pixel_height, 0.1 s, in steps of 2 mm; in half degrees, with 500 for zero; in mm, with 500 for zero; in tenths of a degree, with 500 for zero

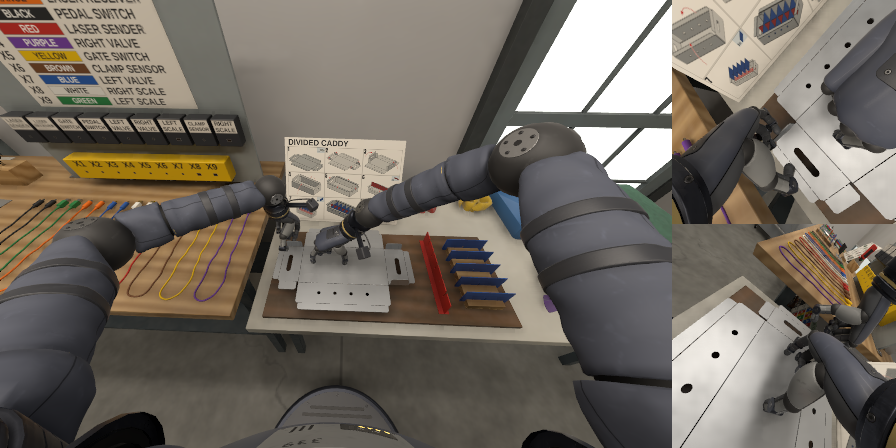R -24 577 380, -1 100 1, -100 -1 4, 55, tips 16 -2 124, 15 92 126, 6 45 63, -10 43 56, -22 42 51. L -143 561 422, -10 89 -45, -18 -46 -87, 33, tips 15 -13 109, 15 -79 110, 6 -44 74, -10 -40 66, -21 -39 59. Base. Camera 1394, 0 74 68, 100 0 0

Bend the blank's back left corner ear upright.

R328263400500500499485t499515501i500490501m500500500r500500500l501499501 L289240424500501500496t500500500i501507499m500500500r500500500l500500499 B500500500
